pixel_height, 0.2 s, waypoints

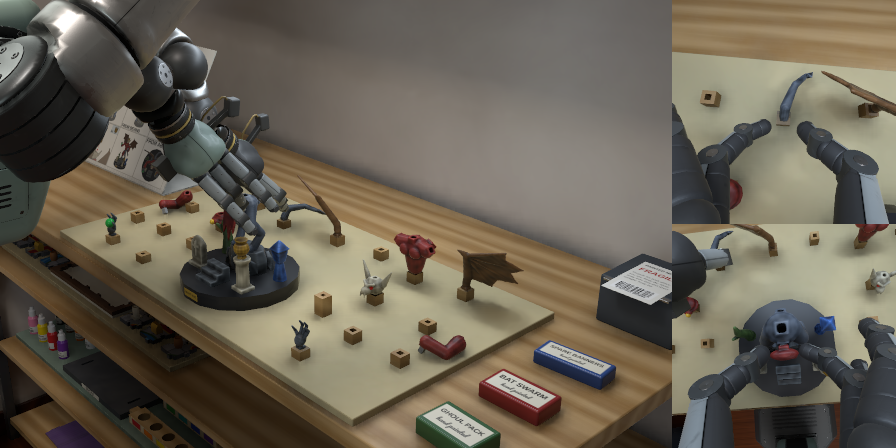R -158 485 1248, 41 84 35, 65 0 -76, 29, tips 0 -23 145, 23 78 145, 0 23 146, -23 78 145. L -110 570 1466, 48 76 43, 67 -1 -75, 25, tips 0 22 145, 23 -101 131, 0 -20 147, -23 -103 129. Base. Camera 638, 0 39 92, 100 0 0

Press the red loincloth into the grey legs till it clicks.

R228199153500500500505t500498500i500502499m500502500r500502499 L272199068500500500501t500500500i500498498m500500500r500500500 B500500500
